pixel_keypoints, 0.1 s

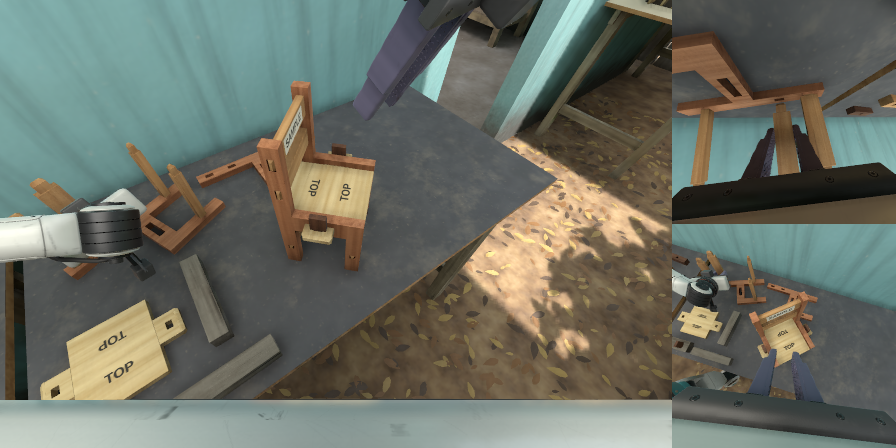R 45 -133 294, -32 25 91, 72 -56 41, 28. L -476 -3 534, -73 -4 68, -51 70 -50, 33. Base. Head 0 54. Camera 525, 0 -58 -81

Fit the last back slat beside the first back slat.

R626135500527322500556297500 L266507523246513524266490514 B500500500 E500500
